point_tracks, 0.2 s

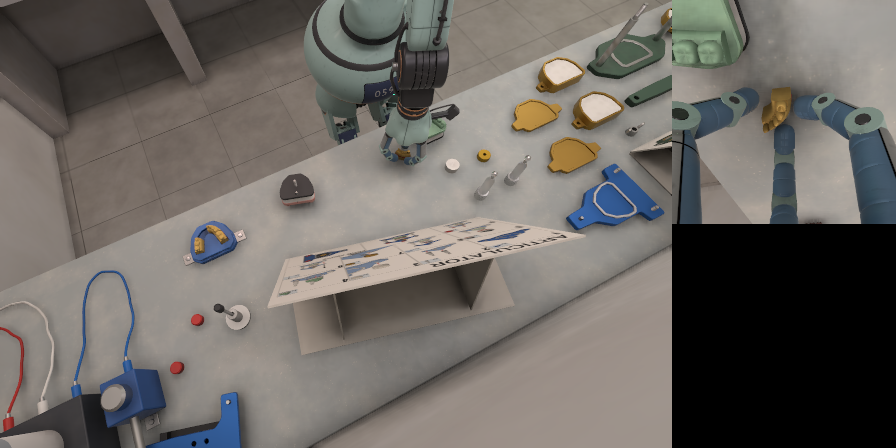R 152 -159 812, 5 41 91, -31 88 -37, 27, tips 0 -30 147, 15 9 146, -15 9 147. Base. Camera 706, -5 -40 -91
0: (409.0, 118.3, 0.702)
1: (403.7, 145.5, 0.821)
2: (398.9, 162.0, 0.803)
3: (0.000, -0.030, 0.147)
4: (0.015, 0.009, 0.146)
5: (-0.015, 0.009, 0.147)
base: (0.000, 0.000, 0.000)

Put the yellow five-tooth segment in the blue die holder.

0: (409.0, 118.1, 0.702)
1: (403.6, 145.9, 0.820)
2: (399.1, 161.3, 0.803)
3: (0.000, -0.025, 0.147)
4: (0.012, 0.007, 0.147)
5: (-0.012, 0.007, 0.147)
